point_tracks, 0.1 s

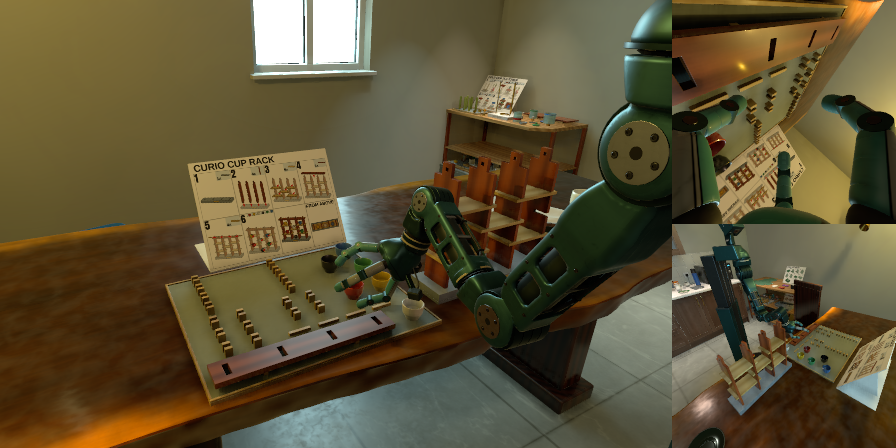R 27 125 953, -85 47 22, -52 -78 -35, 98, tips 0 -57 153, 50 29 153, -49 28 153. Base. Camera 605, 2 -92 -39
0: (398.3, 256.1, 0.926)
1: (362.0, 302.2, 0.973)
2: (333.3, 261.4, 0.932)
3: (0.000, -0.057, 0.153)
4: (0.050, 0.029, 0.153)
5: (-0.049, 0.028, 0.153)
base: (0.000, 0.000, 0.000)

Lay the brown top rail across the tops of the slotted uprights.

0: (388.0, 254.1, 0.922)
1: (357.4, 302.4, 0.975)
2: (323.9, 268.1, 0.923)
5: (-0.049, 0.029, 0.153)
